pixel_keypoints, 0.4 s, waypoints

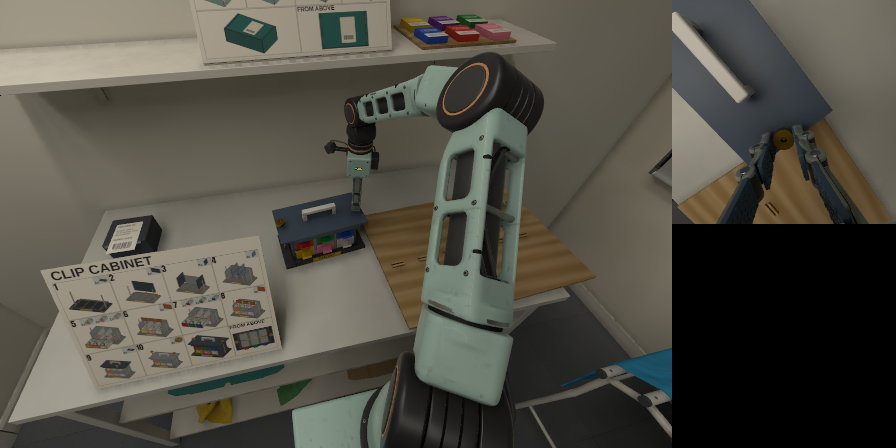R 61 -69 868, 0 68 73, 9 -73 68, 25. Base. Head -12 47. Camera 740, 0 -68 -73

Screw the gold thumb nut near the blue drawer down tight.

R521414499514467510523460490 B500500500
